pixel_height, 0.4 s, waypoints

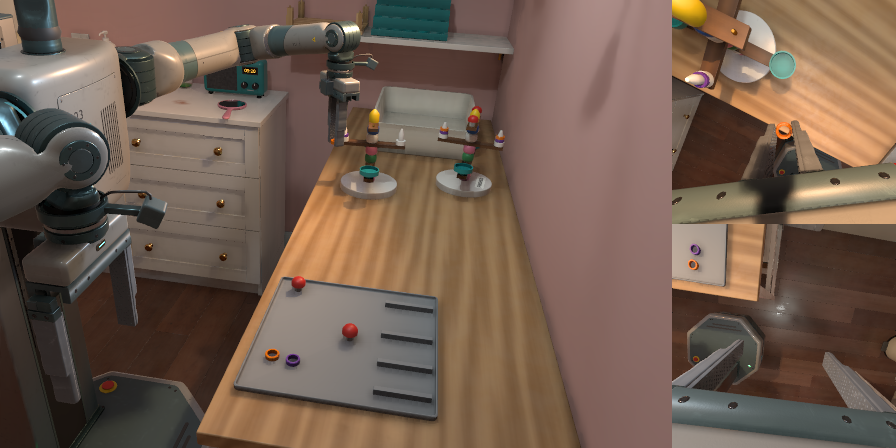R -263 471 532, 0 100 0, -16 0 -99, 128. L 25 497 1406, -1 100 -1, 47 -1 -88, 25. Base. Camera 698, 2 47 88, 100 -5 0

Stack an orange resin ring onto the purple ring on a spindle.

R099349227 L342118219501500500485 B500500500
